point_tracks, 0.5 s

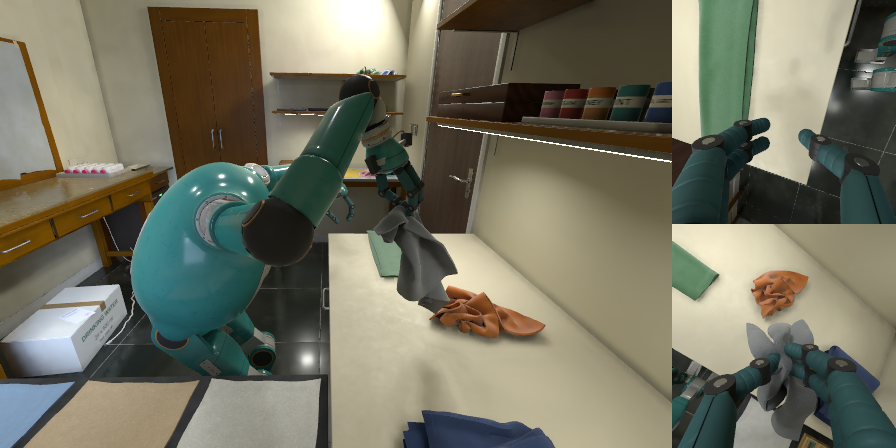R 146 -37 629, 45 82 36, 59 3 -81, 3, tips 0 -11 144, 12 8 147, -12 11 146. L 26 -21 1203, 25 92 30, -96 28 -5, 31, tips 0 25 145, 12 -23 146, -12 -23 146. Base. Camera 1347, 1 -93 -36
0: (382.9, 153.0, 0.586)
1: (401.3, 205.4, 0.639)
2: (410.0, 205.2, 0.620)
3: (0.000, -0.011, 0.144)
4: (0.012, 0.008, 0.147)
5: (-0.012, 0.011, 0.146)
10: (333.9, 188.8, 1.166)
11: (335.3, 219.5, 1.201)
12: (347.6, 216.0, 1.204)
13: (0.000, 0.025, 0.145)
14: (0.012, -0.023, 0.146)
15: (-0.012, -0.023, 0.146)
base: (0.000, 0.000, 0.000)

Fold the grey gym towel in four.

0: (382.7, 152.8, 0.586)
1: (401.6, 205.2, 0.638)
2: (409.3, 205.0, 0.621)
3: (0.000, 0.016, 0.128)
4: (0.012, -0.015, 0.134)
5: (-0.012, -0.010, 0.135)
10: (333.8, 188.8, 1.166)
11: (335.3, 219.5, 1.201)
12: (347.6, 216.0, 1.204)
14: (0.012, -0.023, 0.147)
